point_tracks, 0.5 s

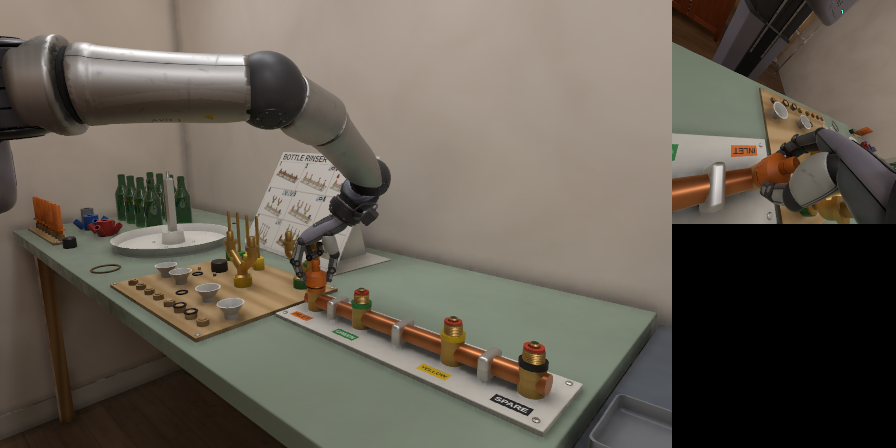R -36 94 815, 1 98 20, -100 -1 6, 30, tips 13 18 104, 20 61 105, 5 60 105, -8 36 47. Base. Camera 318, -1 -98 -20
0: (314.2, 209.5, 0.791)
1: (329.0, 275.1, 0.814)
2: (301.7, 274.7, 0.817)
3: (0.013, 0.018, 0.104)
4: (0.020, 0.061, 0.105)
5: (0.005, 0.060, 0.105)
6: (-0.008, 0.036, 0.047)
base: (0.000, 0.000, 0.000)

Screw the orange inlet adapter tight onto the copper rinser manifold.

0: (313.0, 209.1, 0.792)
1: (317.8, 277.1, 0.801)
2: (311.2, 271.6, 0.832)
3: (0.015, 0.045, 0.095)
4: (0.018, 0.045, 0.101)
5: (0.005, 0.045, 0.100)
6: (-0.008, 0.035, 0.047)
